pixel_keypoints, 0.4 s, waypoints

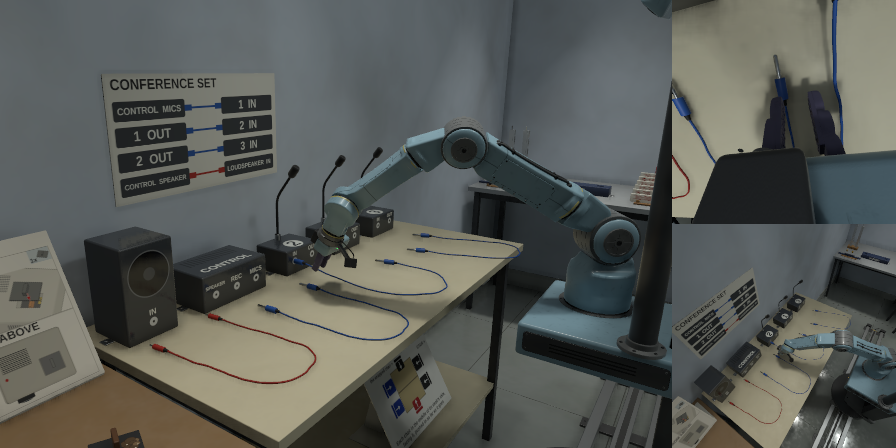R -50 111 1428, -37 80 47, 55 -22 81, 24. Base. Camera 568, 0 -96 -27

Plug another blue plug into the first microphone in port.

R500513485479571485488564485
